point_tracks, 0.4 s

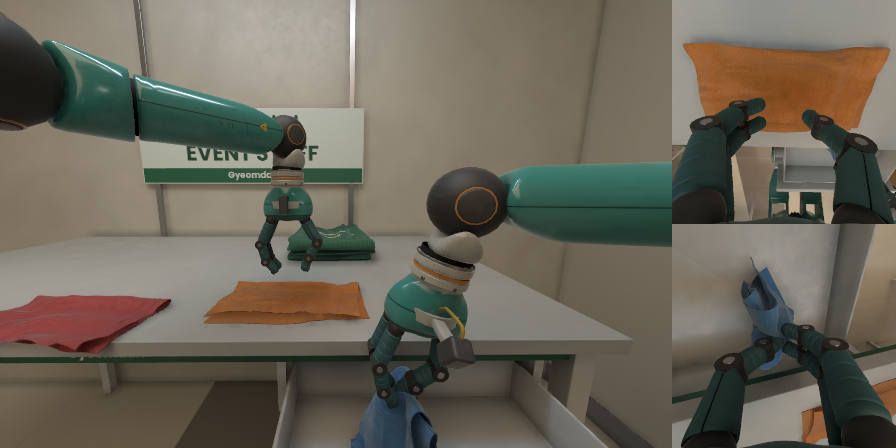R 74 201 277, -24 95 21, -97 -24 -4, 0, tips 0 -8 146, 12 5 147, -12 4 146. L -89 77 436, 0 99 16, 100 0 -1, 40, tips 0 29 146, 12 -28 147, -12 -28 147. Base. Head 0 9. Camera 1021, 0 -99 -15
0: (426.9, 300.9, 0.252)
1: (402.8, 387.1, 0.278)
2: (387.3, 383.7, 0.277)
3: (0.000, -0.008, 0.146)
4: (0.012, 0.005, 0.147)
5: (-0.012, 0.004, 0.146)
10: (287.2, 200.8, 0.417)
11: (304.8, 262.7, 0.436)
12: (274.0, 262.6, 0.436)
13: (0.000, 0.029, 0.146)
14: (0.012, -0.028, 0.147)
15: (-0.012, -0.028, 0.147)
base: (0.000, 0.000, 0.000)
head: (-0.001, 0.150)

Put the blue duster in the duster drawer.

0: (455.9, 311.3, 0.255)
1: (427.3, 395.1, 0.281)
2: (412.2, 391.5, 0.280)
3: (0.000, 0.019, 0.130)
4: (0.012, -0.016, 0.135)
5: (-0.012, -0.015, 0.136)
10: (287.3, 200.8, 0.417)
11: (304.7, 262.7, 0.436)
12: (274.1, 262.5, 0.436)
14: (0.012, -0.028, 0.146)
15: (-0.012, -0.027, 0.146)
head: (-0.003, 0.150)
